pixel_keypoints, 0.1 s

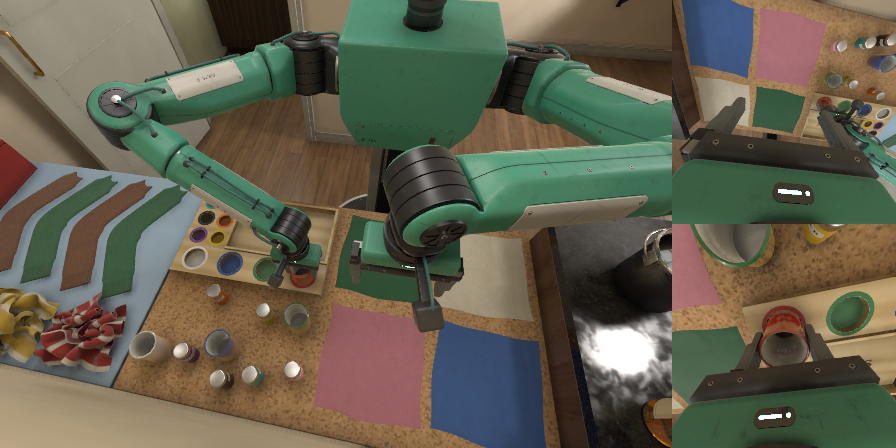R -90 121 819, 2 53 85, -98 -15 12, 59. L 91 85 465, 3 53 85, -98 -14 12, 110. Base. Camera 817, -3 -53 -85

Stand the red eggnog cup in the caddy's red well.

R459537504478572504451565503 L574526500517573500605594500 B500500500
